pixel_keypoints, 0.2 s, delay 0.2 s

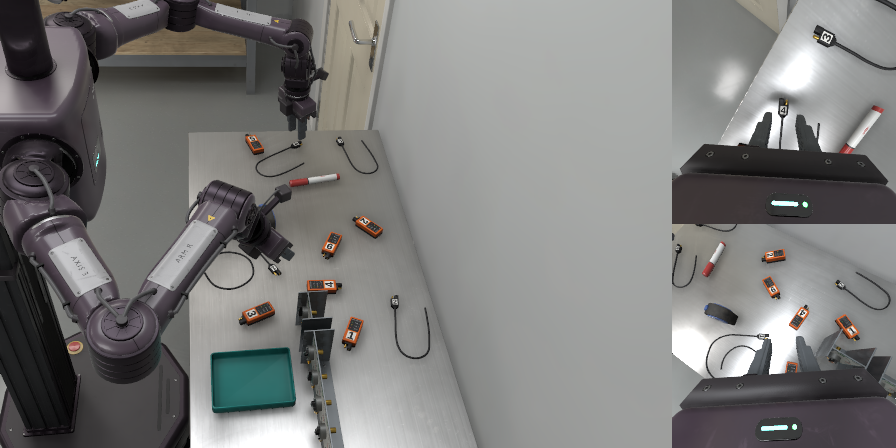R -111 49 1357, 31 30 90, 71 55 -43, 34. L -106 -252 1813, -5 67 74, 61 61 -51, 34. Base. Camera 1182, 10 -70 -71

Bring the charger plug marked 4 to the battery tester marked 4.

R420509500 L459313507465375506455358507 B500500500
